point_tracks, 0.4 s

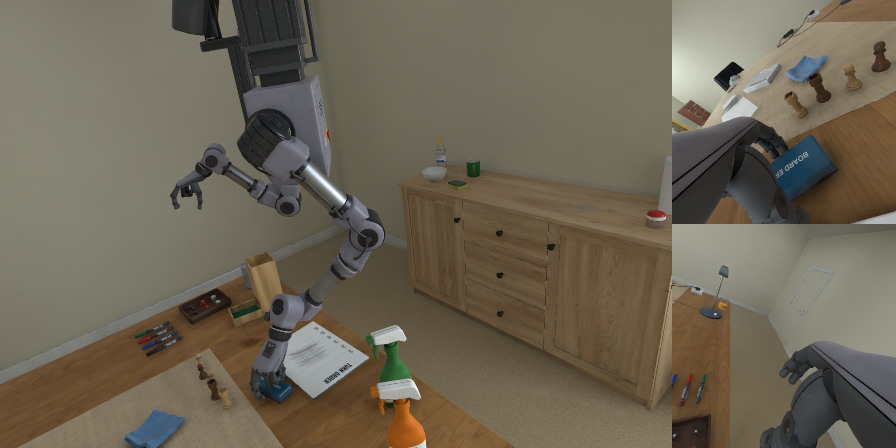R -557 -69 1606, -4 95 30, -100 -4 0, 69, tips 15 5 124, 24 89 125, 5 89 125, -11 40 67, -27 38 60. L -182 449 1198, 16 91 39, 62 -40 68, 74, tips 15 -2 125, 25 -91 125, 5 -91 126, -11 -40 66, -27 -37 60. Base. Camera 1737, -16 -91 -39
0: (185.2, 173.2, 1.571)
1: (199.0, 205.2, 1.606)
2: (175.3, 204.2, 1.606)
3: (0.015, 0.005, 0.124)
4: (0.024, 0.089, 0.125)
5: (0.005, 0.089, 0.125)
6: (-0.011, 0.040, 0.067)
7: (-0.027, 0.038, 0.060)
10: (260.5, 349.0, 1.151)
11: (282.0, 372.1, 1.230)
12: (258.0, 394.0, 1.167)
13: (0.015, -0.002, 0.125)
14: (0.025, -0.091, 0.125)
15: (0.005, -0.091, 0.126)
16: (-0.011, -0.040, 0.066)
17: (-0.027, -0.037, 0.060)
base: (0.000, 0.000, 0.000)

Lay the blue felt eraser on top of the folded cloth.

10: (260.6, 348.9, 1.151)
11: (280.8, 373.2, 1.226)
12: (259.5, 392.6, 1.170)
13: (0.015, -0.007, 0.125)
14: (0.024, -0.084, 0.125)
15: (0.005, -0.084, 0.126)
16: (-0.012, -0.040, 0.066)
